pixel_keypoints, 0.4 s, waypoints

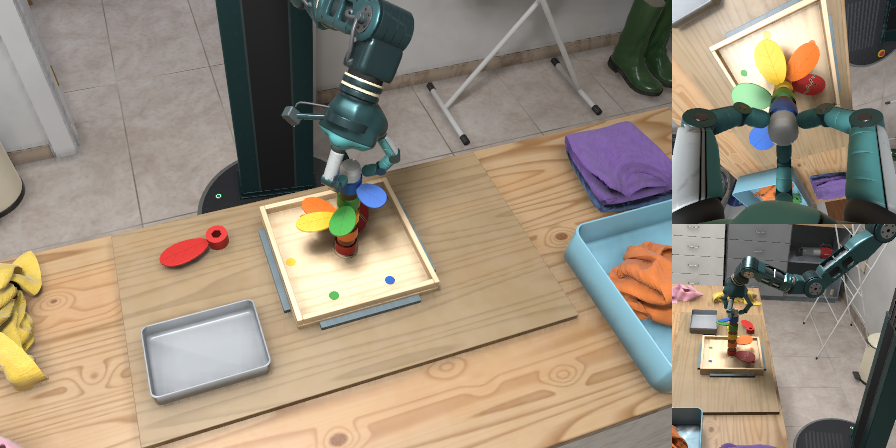R 24 -79 1001, -2 62 79, 53 -66 53, 34, tips 0 -26 136, 21 12 136, -21 12 135. Camera 966, 3 -62 -78

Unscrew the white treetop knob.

R517341500495427511531423489t500500500i501501500m499500500
